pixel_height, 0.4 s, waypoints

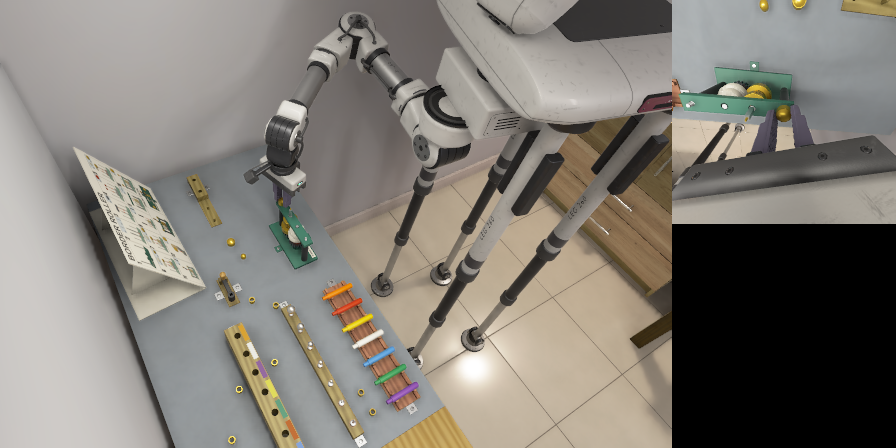R -46 937 753, 0 100 0, -76 0 65, 20. Base. Camera 1056, 8 81 59, 100 -10 0

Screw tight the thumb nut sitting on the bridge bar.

R281198118500603500480 B500500500
